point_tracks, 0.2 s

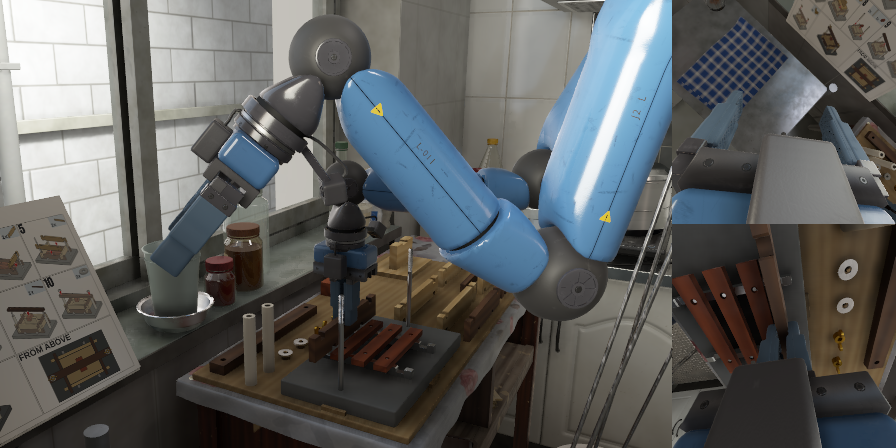R 15 153 1035, 0 97 25, -88 -12 46, 11. L -150 16 591, -65 75 12, -11 -24 96, 94. Base. Camera 496, 1 -97 -24
0: (344.5, 245.4, 1.005)
1: (352.4, 315.9, 1.028)
2: (335.8, 312.4, 1.042)
10: (257.6, 143.7, 0.577)
11: (185.9, 225.5, 0.646)
12: (169.7, 257.8, 0.536)
base: (0.000, 0.000, 0.000)

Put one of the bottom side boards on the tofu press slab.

0: (345.0, 246.7, 1.006)
1: (349.8, 316.5, 1.031)
2: (339.3, 314.3, 1.040)
10: (257.7, 143.7, 0.577)
11: (185.9, 225.5, 0.646)
12: (169.7, 257.8, 0.536)
